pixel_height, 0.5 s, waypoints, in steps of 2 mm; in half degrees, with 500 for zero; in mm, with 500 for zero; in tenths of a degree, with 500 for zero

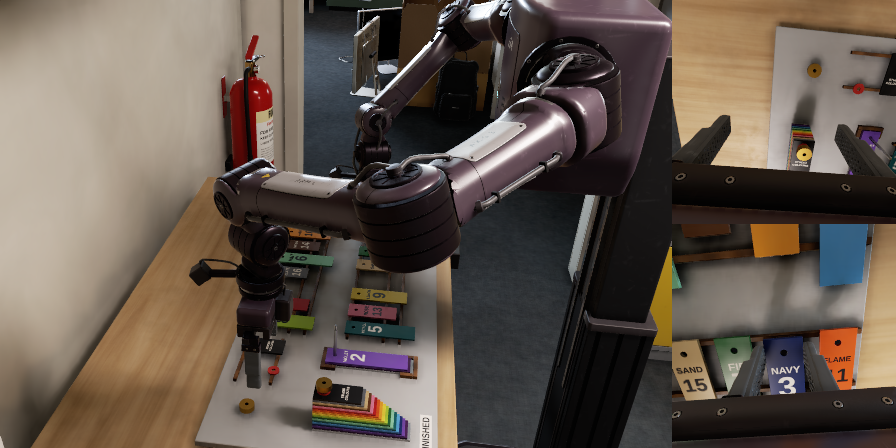R 103 847 1426, 0 100 0, 12 0 99, 39. L -93 698 802, 0 100 0, 12 0 99, 110. Base. Camera 1632, 1 50 86, 100 -3 0

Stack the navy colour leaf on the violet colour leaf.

R362237411500500500495 L262352467500500500500 B500500500
